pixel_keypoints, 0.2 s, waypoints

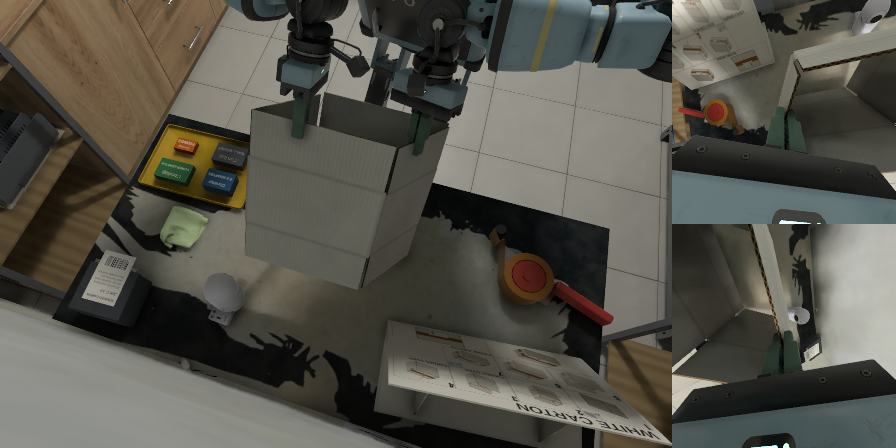R -63 -161 730, -18 79 59, -24 55 -80, 3. L 140 -136 754, -10 79 60, -76 -45 47, 3. Base. Camera 1727, -2 -40 -92

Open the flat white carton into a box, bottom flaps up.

R477263475469365483466372489 L593292463573387477582391485 B500500500
